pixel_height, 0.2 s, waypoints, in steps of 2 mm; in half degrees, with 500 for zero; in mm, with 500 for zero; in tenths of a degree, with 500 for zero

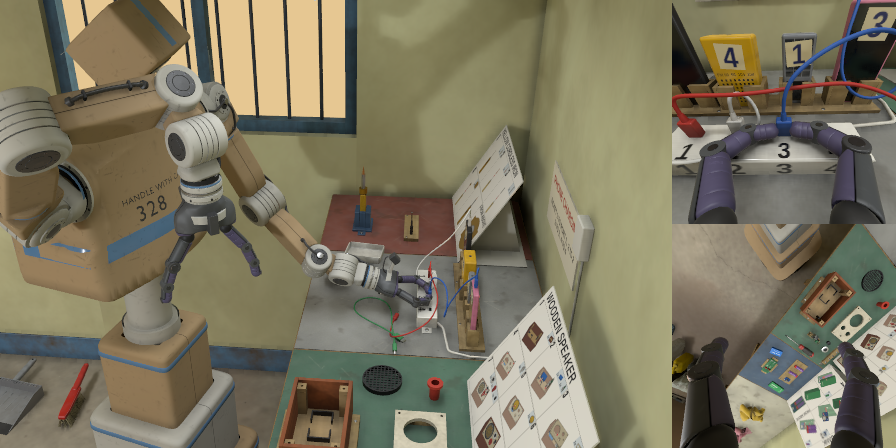R -199 603 927, 0 100 0, 87 0 49, 126, tips 0 -74 146, 0 74 147. L 235 1013 1484, 96 27 -10, -10 -1 -100, 11, tips 0 14 130, 0 -13 129. Base. Camera 1854, 0 48 88, 100 1 0

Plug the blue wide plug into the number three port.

R212279626500499500500i500500500 L431294420501501500501t500505500i500496501 B500500499
